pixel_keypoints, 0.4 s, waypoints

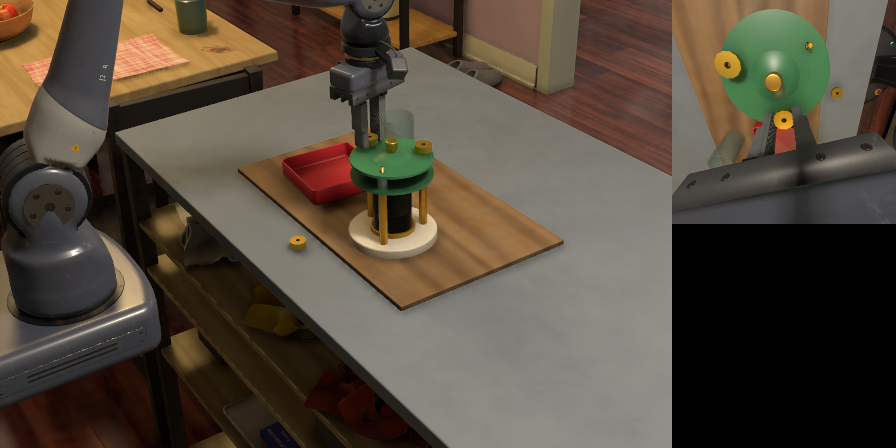R 50 -132 1512, 5 85 52, -70 40 -59, 23. Base. Camera 842, -4 -85 -52

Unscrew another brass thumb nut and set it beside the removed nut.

R530255500531363497532372503 B500500500
